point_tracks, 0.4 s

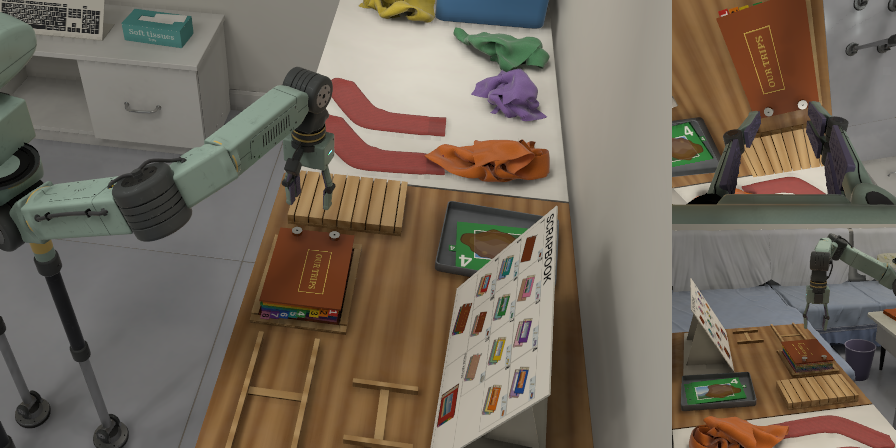R -51 -55 1540, 0 74 68, -92 -26 28, 60. Base. Camera 1191, 1 -74 -68
0: (307.9, 146.4, 1.459)
1: (327.9, 200.4, 1.529)
2: (291.0, 190.2, 1.552)
base: (0.000, 0.000, 0.000)

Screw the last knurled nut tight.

0: (299.7, 137.9, 1.437)
1: (319.6, 193.4, 1.507)
2: (282.2, 182.9, 1.529)
